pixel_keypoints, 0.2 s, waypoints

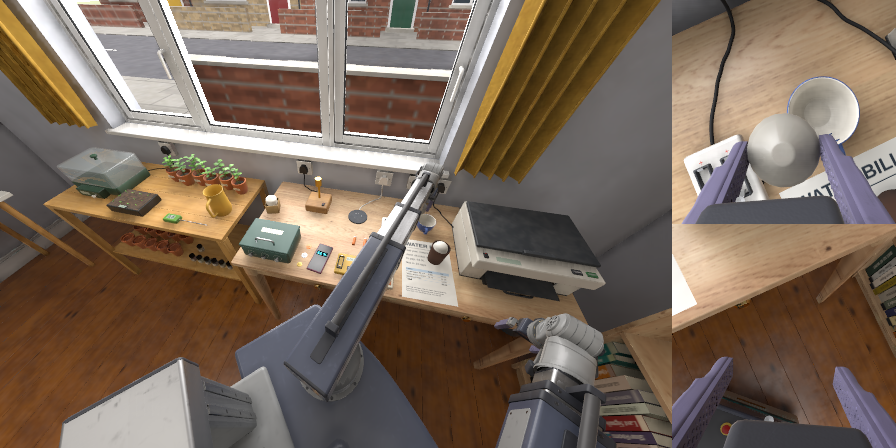R 509 320 633, 24 45 86, 73 51 -46, 80. L 377 -80 998, 16 43 89, 85 40 -35, 55. Camera 1603, 0 -67 -74

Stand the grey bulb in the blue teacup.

R700665500659648500697687500 L600448502601476502588467499
